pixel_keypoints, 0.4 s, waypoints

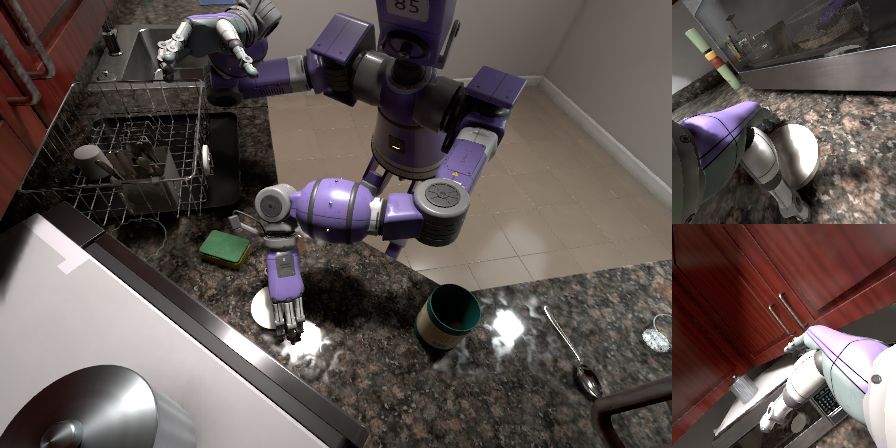R -186 -236 504, 27 86 -43, -90 6 -43, 96, tips 15 -12 123, 21 106 124, 4 106 125, -13 107 122. L -123 170 697, -18 67 72, -32 -73 61, 96, tips 15 24 117, 21 -117 118, 4 -118 119, -12 -118 114. Camera 667, 7 -62 -78

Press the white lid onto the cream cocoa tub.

R368193500 L443570496435585497446658496t500488506i500517508m500517507r500517507
